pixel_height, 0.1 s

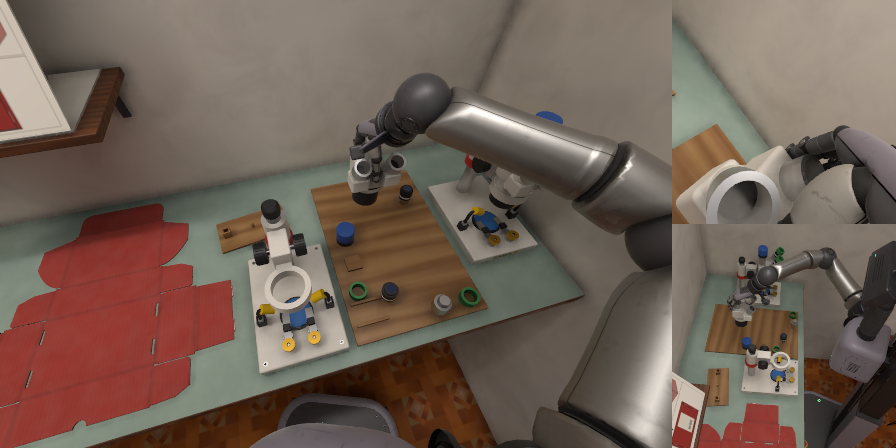R 59 372 414, 0 100 1, -35 -1 94, 66, tips 13 0 105, 18 81 107, 4 77 106, -11 76 102. Base. Camera 588, 0 81 59, 100 0 0

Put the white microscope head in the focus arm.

R359169255500499500485t500528498i500488502m500488499r500496500 B500500500
